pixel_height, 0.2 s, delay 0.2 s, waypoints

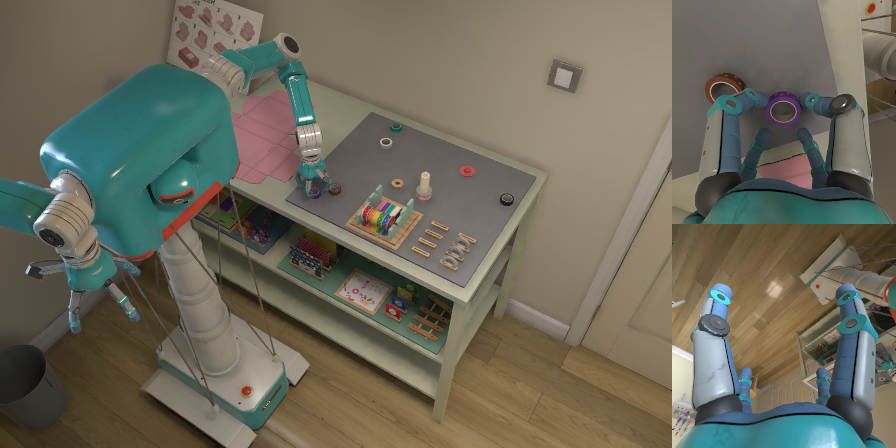R -451 934 647, 0 100 0, 55 0 83, 126, tips 0 -73 123, 72 0 123, 0 72 123, -72 0 123. L -117 1404 1380, 0 100 0, -25 0 -97, 50, tips 0 32 123, 31 0 123, 0 -32 123, -32 0 123. Base. Camera 1443, -2 75 66, 100 3 0

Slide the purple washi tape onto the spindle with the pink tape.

R106298509i500500500m500500500r500500500 L313190023500500500487t500494500i493500500m500506500r507500500 B500500500
